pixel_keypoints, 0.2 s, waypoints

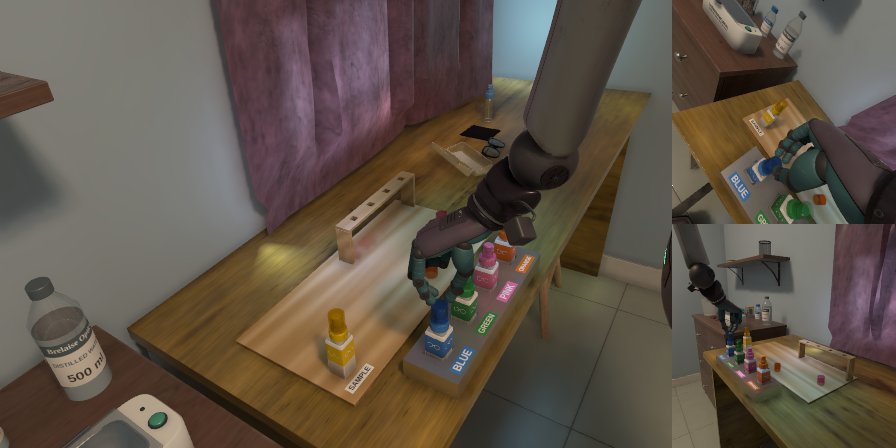R 148 99 725, 10 84 54, -97 -4 24, 9, tips 15 35 124, 24 60 125, 6 58 125, -10 40 66, -21 39 59. Base. Camera 635, -9 -84 -54

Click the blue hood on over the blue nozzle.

R604499501610605502596604500t500504500i500495500m500495500r499500500l500500500 B500500500
